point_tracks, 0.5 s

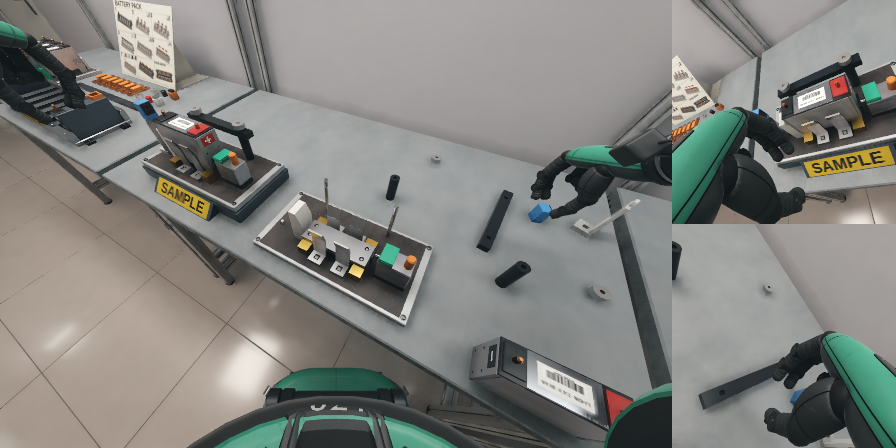R 380 -39 398, 3 61 79, 1 -79 61, 29, tips 15 25 124, 24 69 125, 6 68 126, -10 40 66, -22 39 60. L -436 -183 349, 0 62 79, -17 77 -61, 36, tips 15 -21 124, 24 -72 125, 7 -72 126, -10 -40 66, -22 -39 59. Base. Head 0 45. Camera 437, 0 -62 -79
0: (613.9, 140.1, 0.302)
1: (557.3, 211.5, 0.383)
2: (541.6, 191.3, 0.413)
3: (0.015, 0.025, 0.124)
4: (0.024, 0.069, 0.125)
5: (0.006, 0.068, 0.126)
6: (-0.010, 0.040, 0.066)
7: (-0.022, 0.039, 0.060)
10: (-47.7, -2.8, 0.255)
11: (37.6, 114.3, 0.332)
12: (71.4, 97.9, 0.367)
13: (0.015, -0.021, 0.124)
14: (0.024, -0.072, 0.125)
15: (0.007, -0.072, 0.126)
16: (-0.010, -0.040, 0.066)
17: (-0.022, -0.039, 0.059)
base: (0.000, 0.000, 0.000)
head: (0.001, 0.780)

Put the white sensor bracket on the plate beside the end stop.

0: (613.6, 139.8, 0.302)
1: (557.0, 211.5, 0.382)
2: (541.2, 191.1, 0.412)
4: (0.024, 0.068, 0.126)
5: (0.006, 0.069, 0.126)
6: (-0.010, 0.040, 0.065)
10: (-49.1, -2.1, 0.255)
11: (36.5, 114.8, 0.332)
12: (70.6, 98.3, 0.367)
13: (0.016, -0.021, 0.124)
15: (0.007, -0.073, 0.126)
17: (-0.021, -0.039, 0.059)
base: (-0.003, -0.065, 0.076)
